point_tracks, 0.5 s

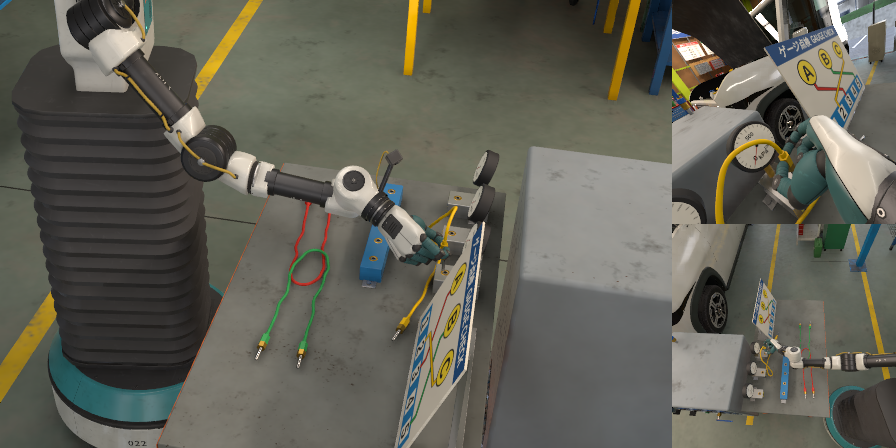R 216 52 1798, 84 42 35, 11 50 -86, 3, tips 18 34 106, 19 58 107, 6 45 62, -10 43 56, -22 42 51. Base. Camera 1214, 3 -80 -60
0: (396.4, 223.9, 1.756)
1: (446.3, 246.8, 1.808)
2: (448.8, 253.0, 1.788)
3: (0.018, 0.034, 0.106)
4: (0.019, 0.058, 0.107)
5: (0.006, 0.045, 0.062)
6: (-0.010, 0.043, 0.056)
7: (-0.022, 0.042, 0.051)
base: (0.000, 0.000, 0.000)

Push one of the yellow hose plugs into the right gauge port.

0: (398.6, 228.6, 1.768)
1: (451.8, 245.5, 1.814)
2: (453.5, 252.0, 1.798)
3: (0.018, 0.041, 0.102)
4: (0.020, 0.051, 0.103)
7: (-0.022, 0.042, 0.050)
